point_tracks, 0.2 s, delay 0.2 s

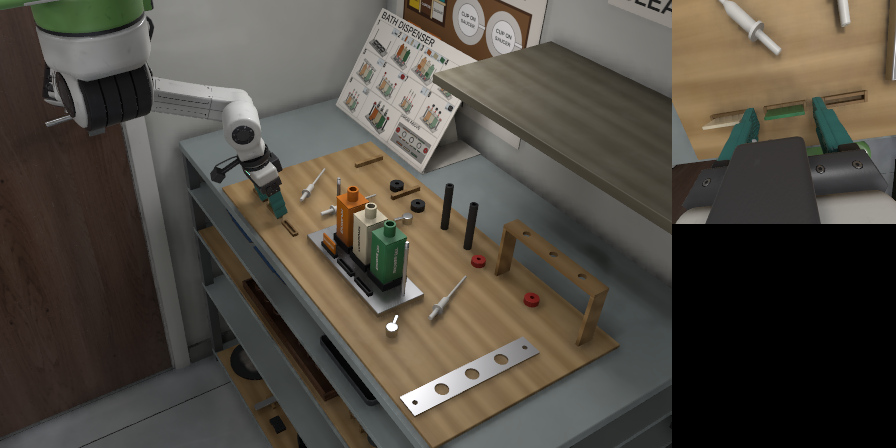R -144 -49 1554, 22 68 70, 52 53 -67, 68. Base. Camera 950, 0 -79 -61
0: (255.6, 162.0, 1.470)
1: (262.8, 191.7, 1.584)
2: (280.4, 211.2, 1.525)
base: (0.000, 0.000, 0.000)

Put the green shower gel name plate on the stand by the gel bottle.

0: (255.5, 161.7, 1.470)
1: (266.0, 194.9, 1.573)
2: (276.9, 207.2, 1.536)
